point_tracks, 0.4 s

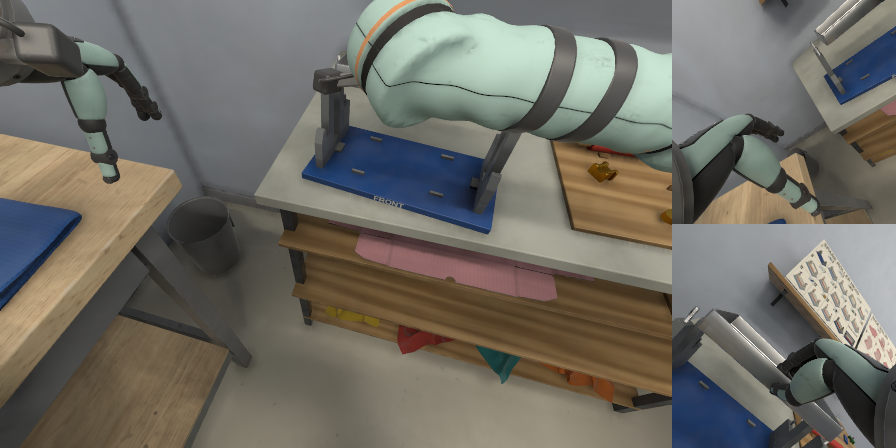R 105 -178 405, 16 18 97, 37 -92 11, 0, tips 12 33 104, 19 46 105, 5 45 105. L -207 -86 312, 0 62 79, 0 79 -62, 81, tips 13 10 103, 18 -89 104, 3 -89 105. Base. Head 0 34. Camera 394, 0 -62 -79
0: (426.8, 9.4, 0.288)
1: (412.1, 94.2, 0.403)
2: (417.2, 80.9, 0.406)
3: (0.012, 0.033, 0.104)
4: (0.019, 0.046, 0.105)
5: (0.005, 0.045, 0.105)
10: (41.7, -4.1, 0.218)
11: (108.1, 171.7, 0.281)
12: (148.9, 109.8, 0.343)
13: (0.013, 0.010, 0.103)
14: (0.018, -0.089, 0.104)
15: (0.003, -0.089, 0.105)
base: (0.000, 0.000, 0.000)
head: (0.000, 0.601)

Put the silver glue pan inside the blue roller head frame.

0: (412.7, 80.0, 0.341)
1: (403.4, 137.1, 0.456)
2: (408.0, 125.1, 0.458)
3: (0.014, 0.048, 0.098)
4: (0.018, 0.038, 0.102)
5: (0.005, 0.037, 0.101)
10: (42.1, -4.1, 0.218)
11: (108.3, 171.6, 0.281)
12: (149.0, 109.8, 0.343)
base: (0.000, 0.000, 0.001)
